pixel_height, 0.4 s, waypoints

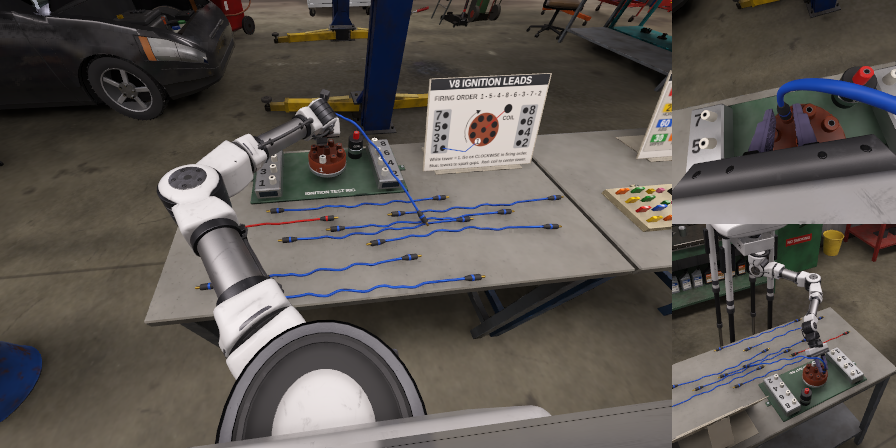R -52 475 749, -7 70 71, 99 -1 11, 25. Base. Head -6 52. Camera 613, 0 79 62, 100 0 0

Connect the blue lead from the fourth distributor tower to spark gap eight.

R325136158492495497500 B500500500
